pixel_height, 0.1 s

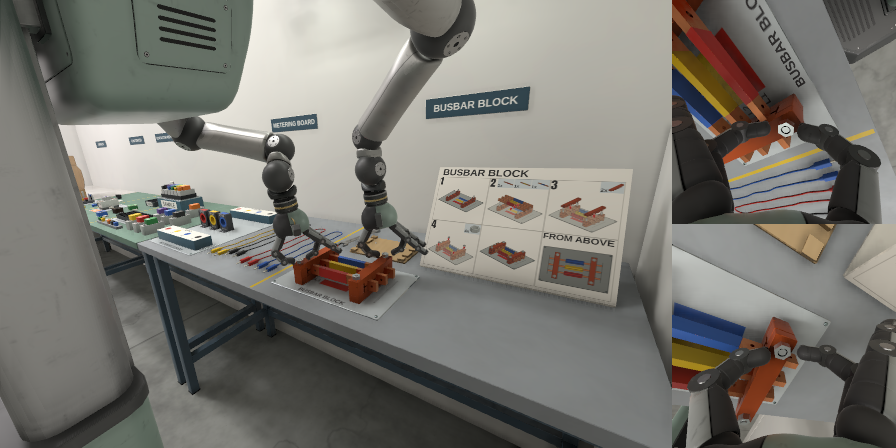R 111 324 745, 14 99 -2, 98 -14 -12, 27, tips 0 -23 129, 23 101 131, 0 22 131, -23 98 133. L -118 324 743, 13 99 4, -96 14 -24, 28, tips 0 23 129, 23 -103 129, 0 -22 130, -23 -101 131. Base. Camera 387, -2 29 96, 100 7 0

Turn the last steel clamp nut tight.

R385255063500500500499t500499499i500503497m500500500r500507494 L300261063500500500499t500500500i500500500m500500500r500497498 B500500500
